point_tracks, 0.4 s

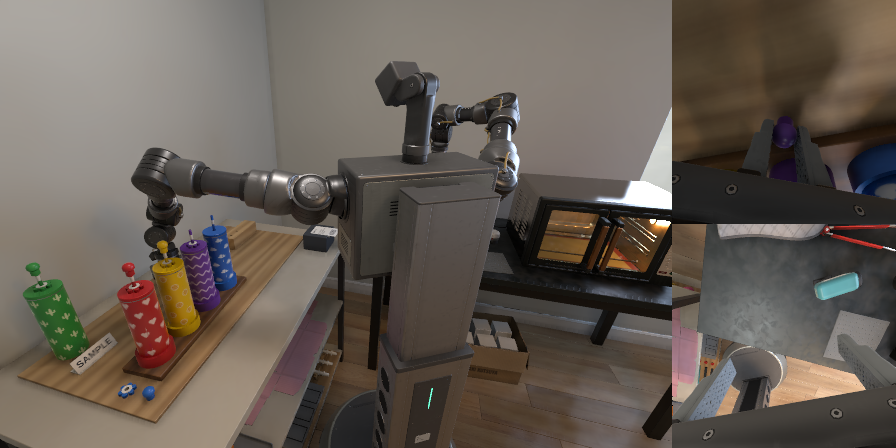R 450 -198 1404, 0 90 43, 97 -10 21, 110. L -519 232 1035, 17 95 26, 69 -31 66, 24. Base. Camera 1532, 0 -90 -43
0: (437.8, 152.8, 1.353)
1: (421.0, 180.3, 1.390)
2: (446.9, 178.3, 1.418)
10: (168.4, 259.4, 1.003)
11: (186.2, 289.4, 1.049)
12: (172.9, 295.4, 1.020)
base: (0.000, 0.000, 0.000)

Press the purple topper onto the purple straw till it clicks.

0: (438.0, 152.8, 1.353)
1: (421.2, 180.3, 1.390)
2: (447.1, 178.3, 1.418)
10: (165.0, 236.4, 0.965)
11: (182.4, 269.2, 1.008)
12: (171.1, 273.7, 0.985)
